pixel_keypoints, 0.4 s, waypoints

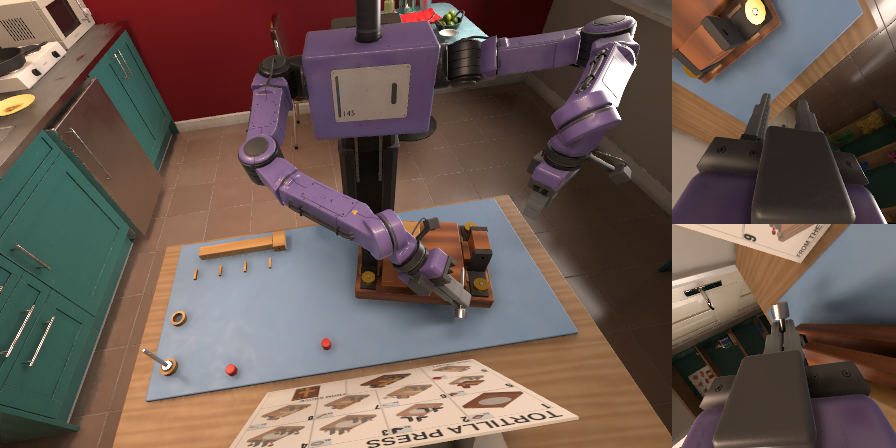R 244 147 642, 76 62 21, -49 32 81, 7. L 429 -38 697, 9 65 75, 76 -53 37, 38. Base. Camera 709, -9 -65 -76

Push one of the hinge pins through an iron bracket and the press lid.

R612543498654600511644603498 L723406501705462501692483501 B500500500
